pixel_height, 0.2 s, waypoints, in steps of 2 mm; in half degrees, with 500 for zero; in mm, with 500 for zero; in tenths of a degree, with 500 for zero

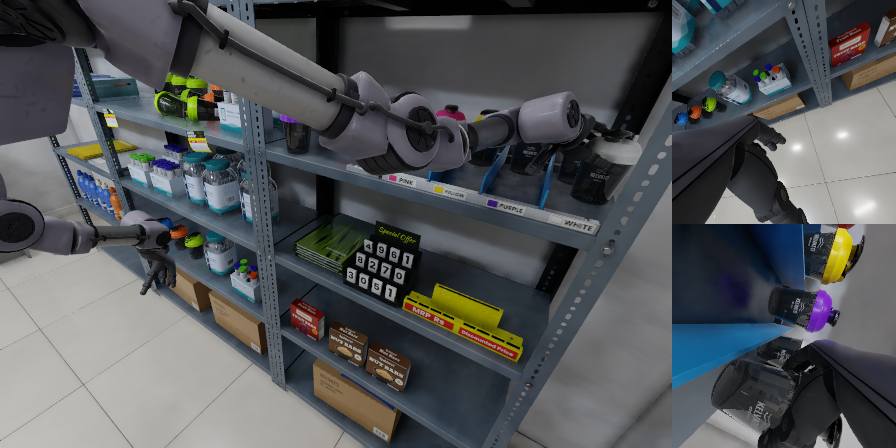R 553 188 609, 89 42 -17, 19 0 98, 76, tips 15 1 124, 25 91 125, 5 93 125, -15 98 122, -37 87 109. L -538 671 731, -19 87 -46, -16 -49 -86, 96, tips 15 12 123, 26 -105 124, 5 -106 125, -16 -106 122, -40 -102 103. Base. Camera 1529, 2 50 87, 100 -3 0

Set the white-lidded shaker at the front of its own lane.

R604152681500499498485t500516500i500493500m500496500r500496501l500500500 L157286429 B500500500
